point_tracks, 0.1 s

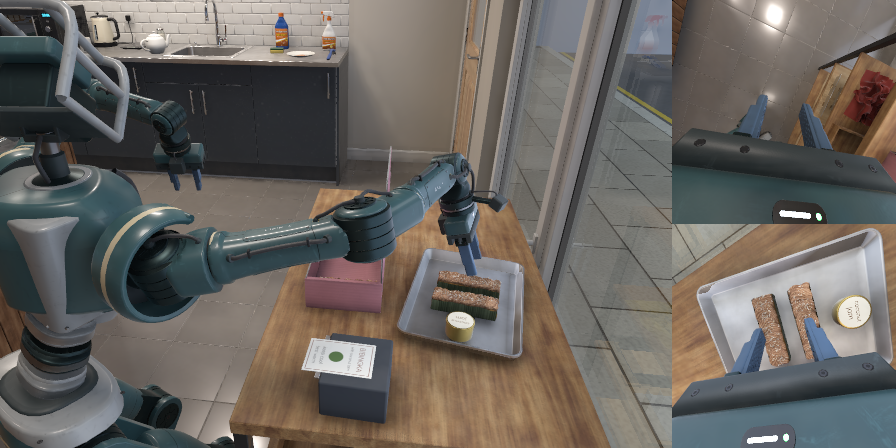R 287 78 1018, 33 88 35, -38 46 -80, 54. L -380 -100 1251, -3 66 75, 100 -1 5, 44. Base. Camera 662, 0 -88 -48
0: (458.4, 209.4, 0.976)
1: (474.9, 251.5, 1.047)
2: (469.4, 269.9, 0.988)
10: (176.7, 147.7, 1.160)
11: (199.4, 183.8, 1.252)
12: (174.2, 183.9, 1.249)
base: (0.000, 0.000, 0.000)

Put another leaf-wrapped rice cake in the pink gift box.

0: (458.8, 209.4, 0.976)
1: (475.0, 251.7, 1.047)
2: (469.5, 270.0, 0.988)
10: (176.6, 147.7, 1.161)
11: (199.4, 183.8, 1.252)
12: (174.2, 184.0, 1.249)
